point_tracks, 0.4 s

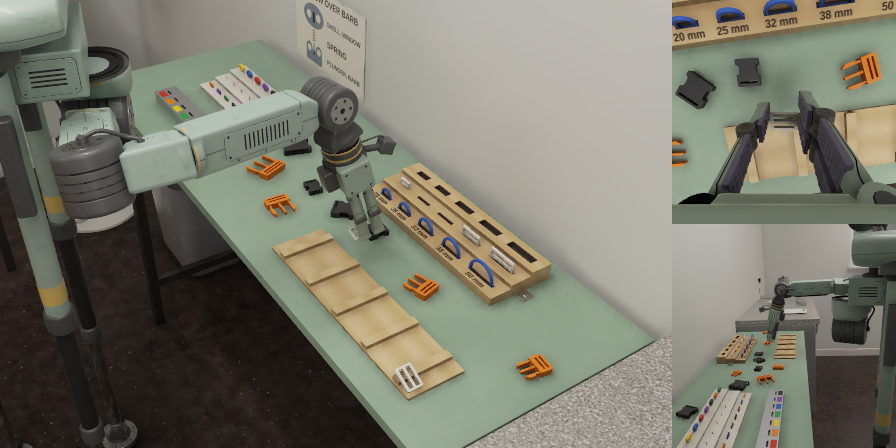R 48 -6 1374, 24 71 66, 40 54 -73, 31. Base. Camera 901, 0 -80 -60
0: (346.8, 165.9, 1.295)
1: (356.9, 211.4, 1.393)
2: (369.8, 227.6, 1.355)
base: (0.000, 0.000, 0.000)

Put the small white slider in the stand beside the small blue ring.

0: (351.8, 159.3, 1.336)
1: (386.0, 189.1, 1.430)
2: (396.2, 201.7, 1.400)
